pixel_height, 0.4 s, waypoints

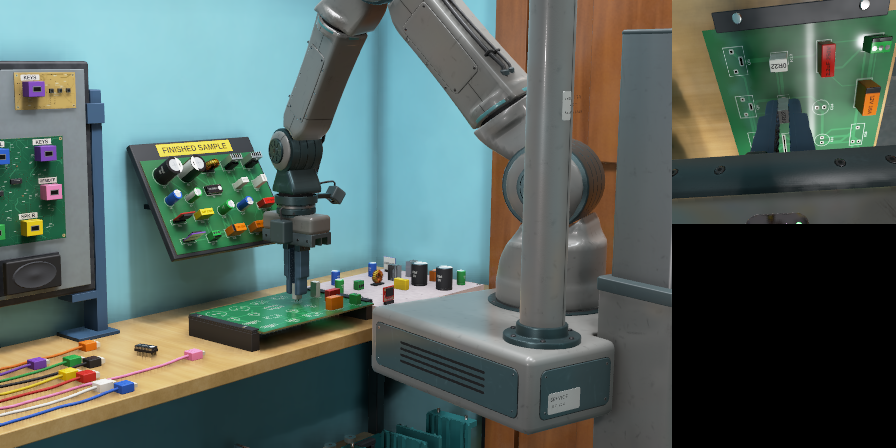R -63 365 1690, 0 100 0, 74 -1 -67, 9. Base. Camera 407, 0 15 99, 100 0 0

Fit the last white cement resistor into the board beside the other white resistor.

R296295027500499500491 B500500500
